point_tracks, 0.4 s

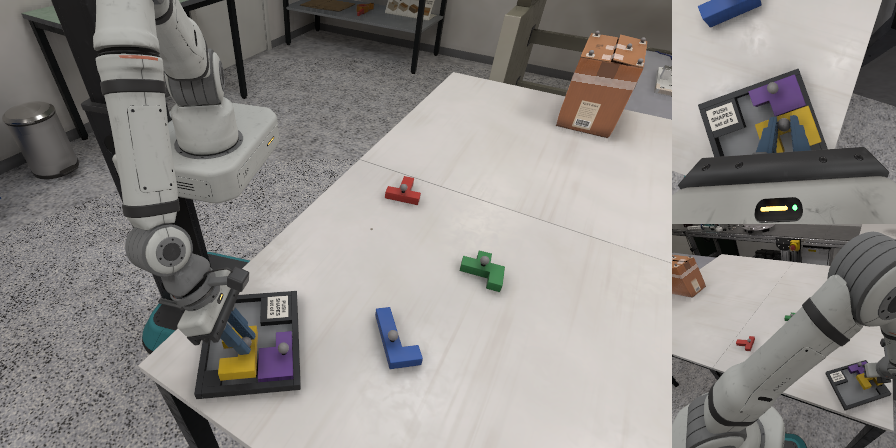R -153 195 709, 41 73 55, -16 65 -74, 18. Base. Camera 686, 1 -75 -66
0: (201.7, 294.1, 0.644)
1: (247.0, 330.4, 0.723)
2: (239.8, 349.6, 0.695)
base: (0.000, 0.000, 0.000)

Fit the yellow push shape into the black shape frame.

0: (203.0, 298.2, 0.650)
1: (247.1, 335.8, 0.727)
2: (241.5, 350.8, 0.705)
